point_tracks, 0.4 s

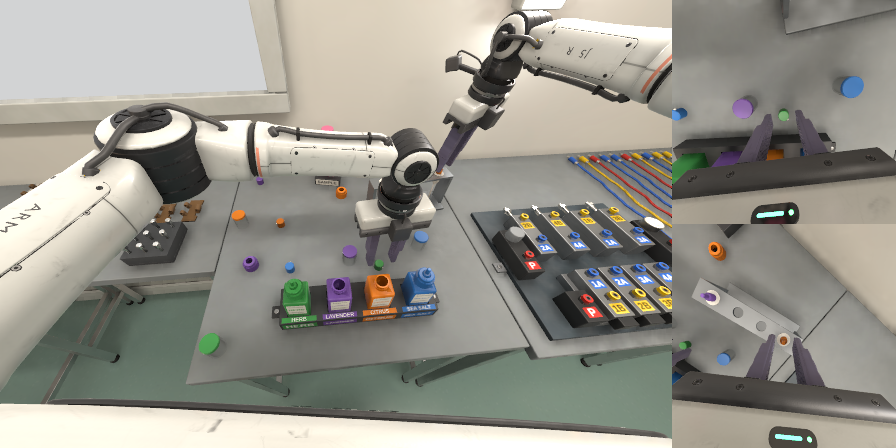R 272 -155 578, -8 55 83, 81 -46 38, 32. L 101 74 514, 0 64 77, 98 -14 12, 42. Base. Camera 485, 0 -64 -77
0: (469.5, 117.5, 0.479)
1: (436.0, 165.6, 0.568)
2: (448.9, 158.2, 0.588)
10: (390.0, 221.6, 0.422)
11: (393.2, 253.9, 0.518)
12: (366.9, 258.3, 0.510)
base: (0.000, 0.000, 0.000)

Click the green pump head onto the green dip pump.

0: (466.4, 124.6, 0.490)
1: (434.0, 170.5, 0.580)
2: (446.7, 163.2, 0.600)
10: (387.6, 230.4, 0.442)
11: (390.9, 259.6, 0.538)
12: (365.9, 264.6, 0.530)
